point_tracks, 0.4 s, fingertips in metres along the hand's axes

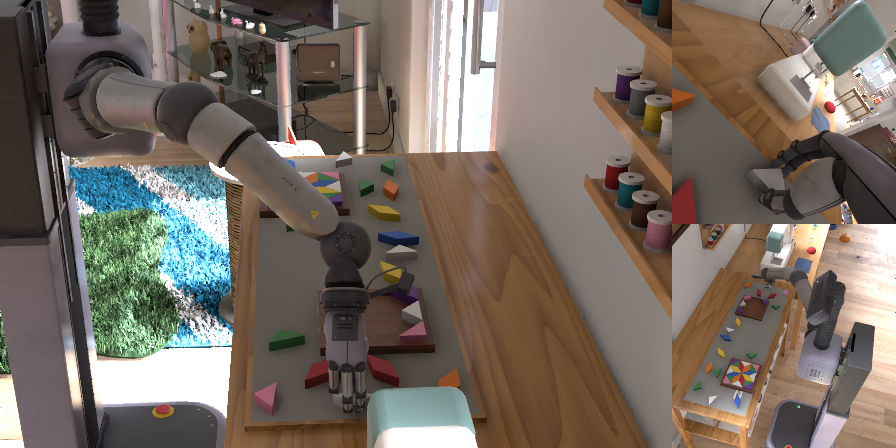R 24 231 1374, 1 90 44, -3 44 -90, 21, tips 13 22 105, 20 55 106, 5 56 106, -8 34 55. Base. Camera 839, -1 -90 -44
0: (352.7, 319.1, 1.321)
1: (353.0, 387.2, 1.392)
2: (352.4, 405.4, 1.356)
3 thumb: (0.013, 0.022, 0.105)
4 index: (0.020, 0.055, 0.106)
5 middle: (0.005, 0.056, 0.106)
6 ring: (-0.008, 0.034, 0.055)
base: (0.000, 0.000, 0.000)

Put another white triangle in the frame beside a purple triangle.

0: (353.2, 316.5, 1.319)
1: (353.4, 388.3, 1.383)
2: (353.1, 399.4, 1.361)
3 thumb: (0.014, 0.029, 0.103)
4 index: (0.019, 0.052, 0.105)
5 middle: (0.005, 0.053, 0.105)
6 ring: (-0.008, 0.034, 0.053)
